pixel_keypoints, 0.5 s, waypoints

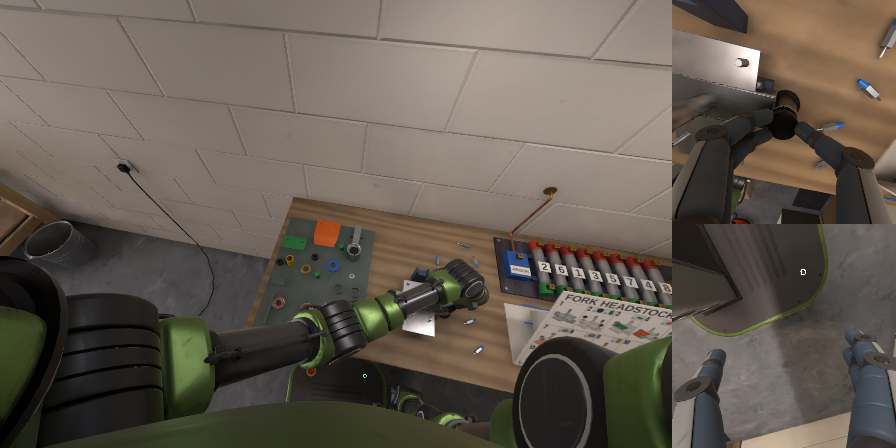R 206 710 957, 3 47 88, 37 -83 42, 126, tips 0 -75 146, 12 74 147, -12 74 147. L 373 262 814, -4 55 84, 100 8 0, 23, tips 0 20 144, 12 -20 146, -12 -19 146. Base. Camera 1726, 0 -54 -84

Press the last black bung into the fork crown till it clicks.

R559789499t500500500 L628606533615624529607623529t500467484i500530484m500532483
